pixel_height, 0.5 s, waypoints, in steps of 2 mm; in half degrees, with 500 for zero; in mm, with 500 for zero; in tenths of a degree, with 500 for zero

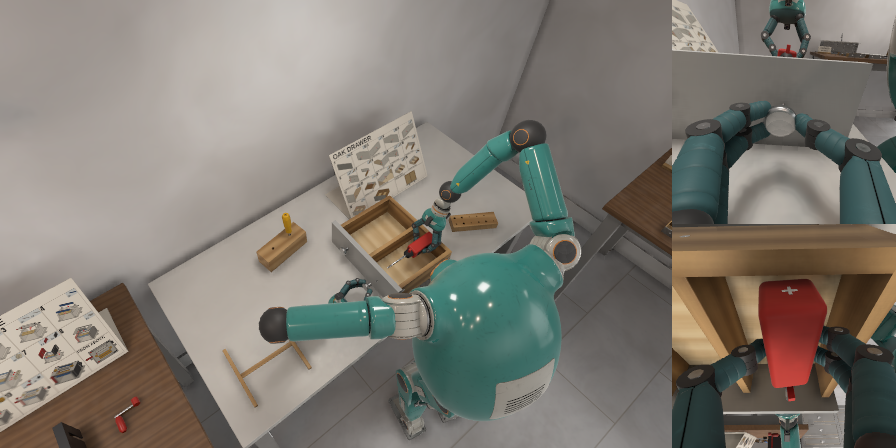R 286 1290 875, -31 92 -23, 63 2 -78, 35, tips 0 -22 142, 12 30 148, -12 30 148. L 81 1329 712, 78 4 62, 62 -1 -78, 20, tips 0 17 144, 12 -20 147, -12 -19 146. Base. Camera 1403, -1 80 60, 100 2 0

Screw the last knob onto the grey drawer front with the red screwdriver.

R418248036500500501485t500539476i500461483m500460482 L364288037500500500485t500468482i500532484m500530486 B500500500
